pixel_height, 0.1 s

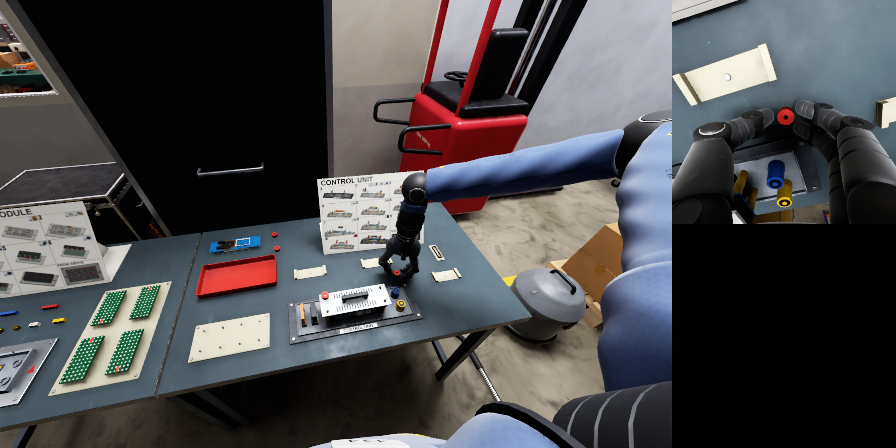R 221 751 545, 0 100 0, 99 0 -16, 26, tips 0 -25 177, 15 24 178, -15 24 178. Base. Head -12 43. Camera 776, 0 69 73, 100 0 0

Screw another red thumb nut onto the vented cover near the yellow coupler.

R395270022500500500501t500500500i500501500m500501500 B500500500 E499500
